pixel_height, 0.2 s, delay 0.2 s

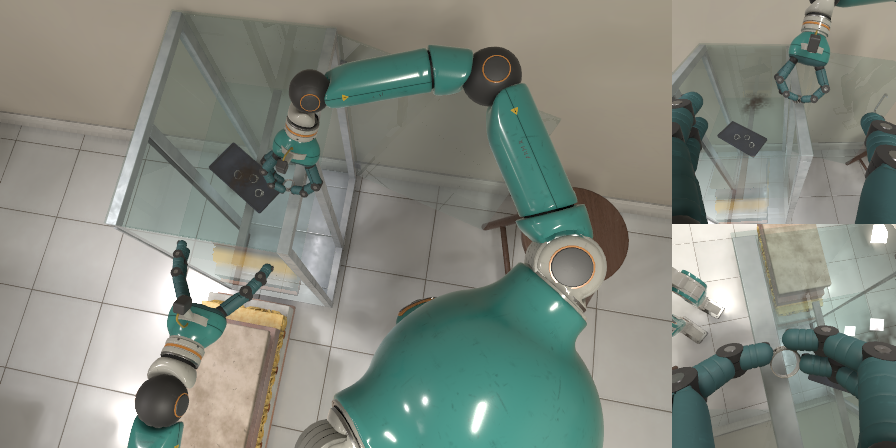R -186 966 349, -31 84 -45, -92 -15 36, 12, tips 0 -17 130, 12 7 130, -12 19 131. L -262 823 174, 22 32 92, 97 2 -24, 126, tips 0 75 145, 12 -74 147, -12 -74 147. Camera 1292, -9 96 27, 100 9 0

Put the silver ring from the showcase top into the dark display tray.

R297188335499502499497t500502499i500500500m500497499 L222261469
